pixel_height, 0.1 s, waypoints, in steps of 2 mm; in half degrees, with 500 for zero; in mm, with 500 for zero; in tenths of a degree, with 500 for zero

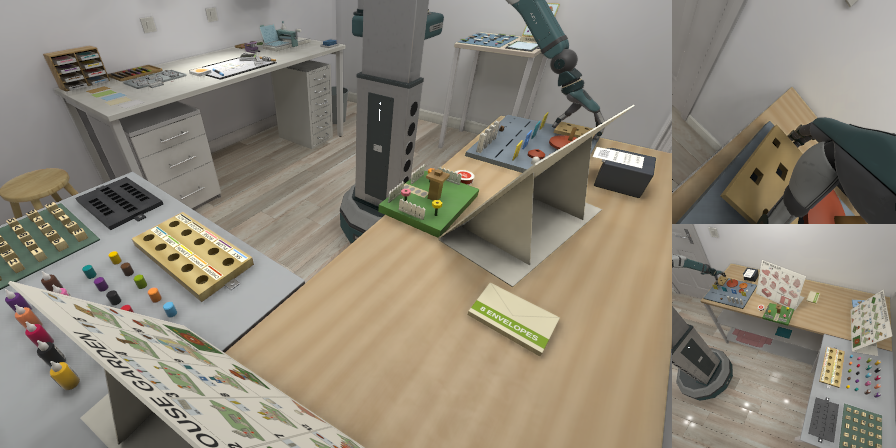R 826 525 1169, -7 99 -8, 78 0 -63, 96, tips 15 -22 118, 21 111 121, 4 108 124. Base. Camera 1357, -1 62 79, 100 2 0

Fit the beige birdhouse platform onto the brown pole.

R576130416500500500500t501541507i500467507m500483502 B500500500
